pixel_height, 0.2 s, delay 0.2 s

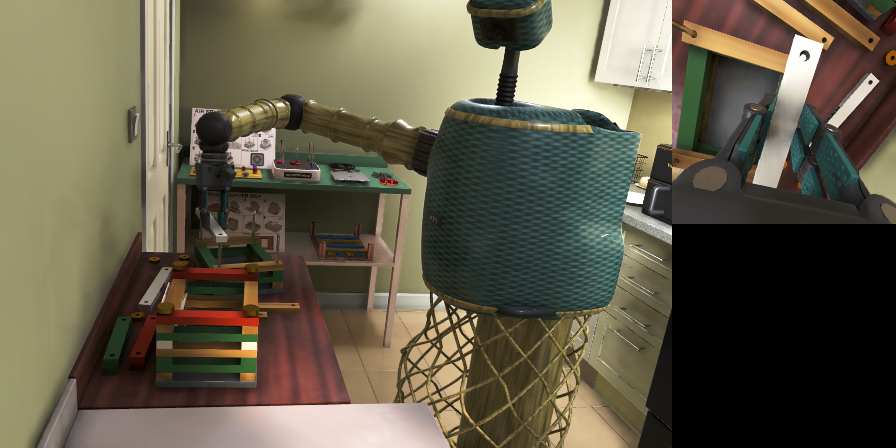R -270 451 1438, 5 99 -15, -91 -1 -41, 27. Base. Camera 626, 2 29 96, 100 -9 0

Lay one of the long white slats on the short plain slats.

R213230150501500501473 B500500500
